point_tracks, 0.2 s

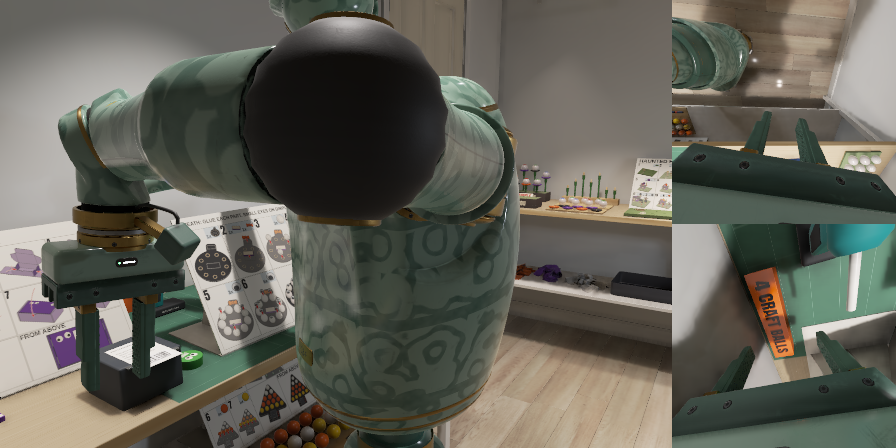R -567 126 1228, -15 98 11, 79 18 -59, 86. L -204 135 480, -6 99 15, -73 6 -68, 35. Base. Camera 1249, -1 -98 -18
0: (102.1, 226.4, 1.215)
1: (86.0, 270.6, 1.259)
2: (109.0, 281.4, 1.196)
10: (115.3, 241.1, 0.462)
11: (84.1, 375.1, 0.461)
12: (144.6, 360.5, 0.499)
base: (0.000, 0.000, 0.000)

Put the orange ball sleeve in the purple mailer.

0: (102.1, 232.7, 1.216)
1: (86.0, 276.7, 1.260)
2: (108.9, 287.8, 1.198)
10: (115.5, 241.0, 0.462)
11: (84.3, 375.0, 0.461)
12: (144.7, 360.3, 0.499)
